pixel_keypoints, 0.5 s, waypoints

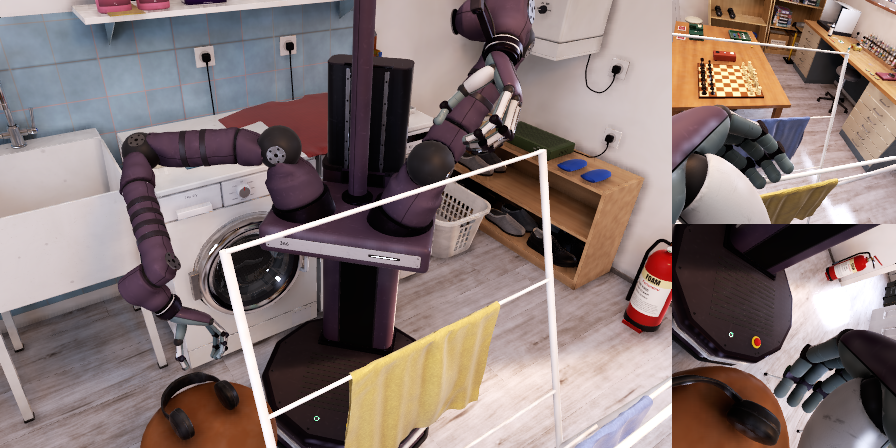R -337 334 1271, 15 98 13, 76 -20 62, 62, tips 15 3 140, 21 80 140, 4 80 140, -12 82 136, -27 84 121. L 196 -157 842, -69 71 11, -48 -57 67, 62, tips 15 -4 140, 21 -81 140, 4 -81 141, -12 -82 136, -28 -84 121. Camera 1667, 1 -84 -54

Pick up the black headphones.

R378675528371752527400732526t500500500i500500500m500500500r500499500l500500500 L670275500603341498633372502t500500500i500500500m500500500r500501500l500500500
